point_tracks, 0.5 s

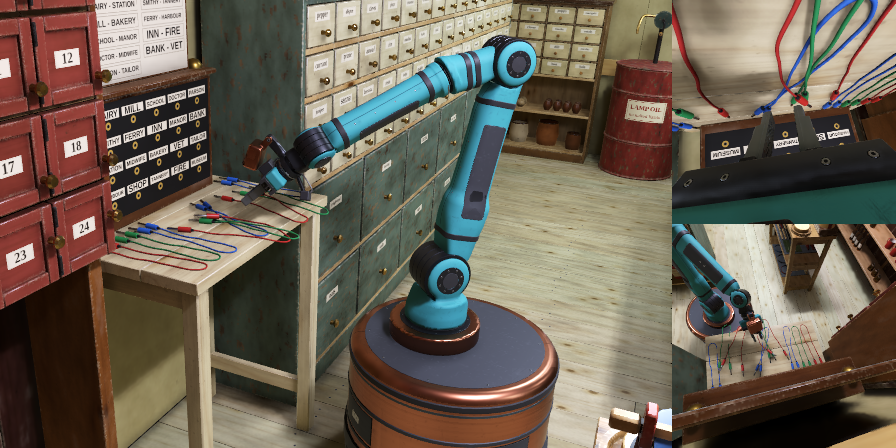R -225 -67 1829, -77 54 33, -14 36 -92, 26. Camera 678, 4 -93 -36
0: (282.3, 170.7, 1.789)
1: (249.7, 194.2, 1.850)
2: (245.2, 200.1, 1.807)

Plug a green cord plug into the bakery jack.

0: (270.8, 171.5, 1.812)
1: (235.0, 197.4, 1.850)
2: (235.0, 203.4, 1.807)
